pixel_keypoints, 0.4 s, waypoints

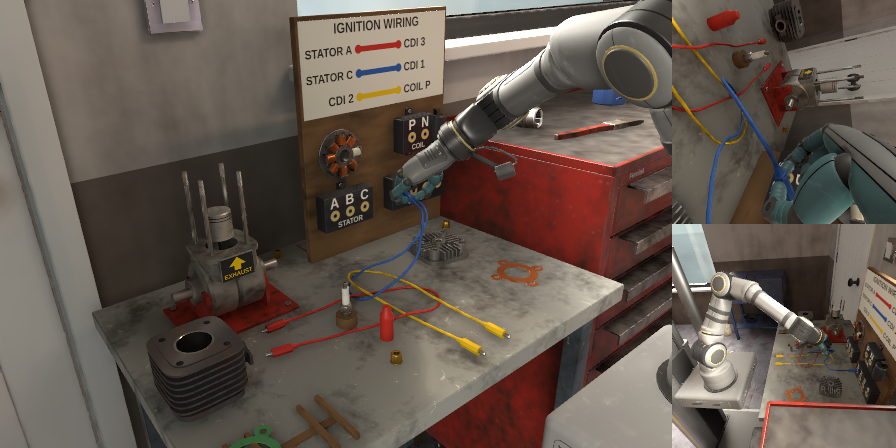R 119 -38 887, -17 59 79, -93 17 -33, 2, tips 15 28 90, 16 48 91, 5 38 53. Base. Camera 440, -5 -92 -39

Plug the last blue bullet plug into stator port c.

R557407577541484557533488555t502514493i503486491m500500500 B500500500
